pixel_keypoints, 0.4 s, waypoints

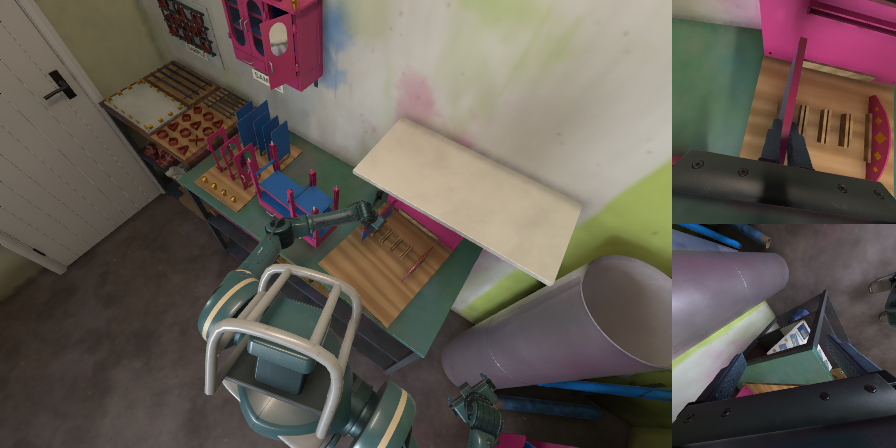R 403 505 954, 21 17 96, -79 61 6, 110. L 169 -18 1290, 34 11 93, 71 63 -33, 10. Base. Camera 1234, 3 -51 -86

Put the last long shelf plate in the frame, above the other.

R638767500 L496527449513520446511515440 B500500500
